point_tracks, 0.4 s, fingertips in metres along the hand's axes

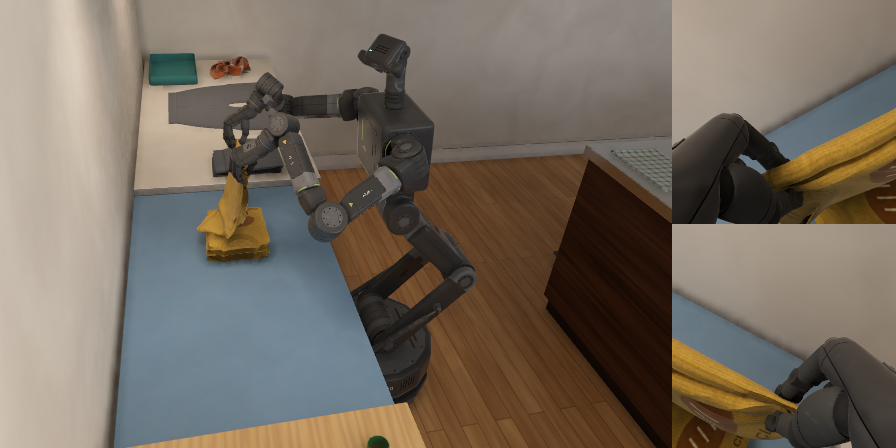R -325 -251 1894, -7 93 35, -97 2 -26, 3, tips 15 34 126, 21 52 126, 6 53 127, -13 48 122, -28 49 109. L -284 -148 1756, -17 71 69, 96 -2 26, 3, tips 15 -34 125, 21 -52 126, 9 -52 126, -13 -47 122, -27 -49 110. Base. Camera 1153, 6 -83 -55
0: (235.8, 109.1, 1.852)
1: (238.8, 146.1, 1.897)
2: (231.7, 146.0, 1.891)
3 thumb: (0.015, 0.034, 0.126)
4 index: (0.021, 0.052, 0.126)
5 middle: (0.006, 0.053, 0.127)
6 ring: (-0.013, 0.048, 0.122)
7 little: (-0.028, 0.049, 0.109)
10: (243.6, 142.3, 1.674)
11: (245.0, 174.1, 1.759)
12: (237.2, 174.1, 1.753)
13 thumb: (0.015, -0.034, 0.125)
14 index: (0.021, -0.052, 0.126)
15 middle: (0.009, -0.052, 0.126)
16 ring: (-0.013, -0.047, 0.122)
17 little: (-0.027, -0.049, 0.110)
base: (0.000, 0.000, 0.000)

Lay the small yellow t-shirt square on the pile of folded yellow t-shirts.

0: (245.3, 114.5, 1.868)
1: (248.5, 150.9, 1.914)
2: (242.4, 150.9, 1.909)
3 thumb: (0.021, 0.079, 0.102)
4 index: (0.019, 0.027, 0.114)
5 middle: (0.005, 0.039, 0.119)
10: (253.9, 147.8, 1.691)
11: (255.2, 179.0, 1.776)
12: (248.6, 179.1, 1.771)
13 thumb: (0.020, -0.076, 0.103)
14 index: (0.019, -0.029, 0.114)
15 middle: (0.005, -0.039, 0.119)
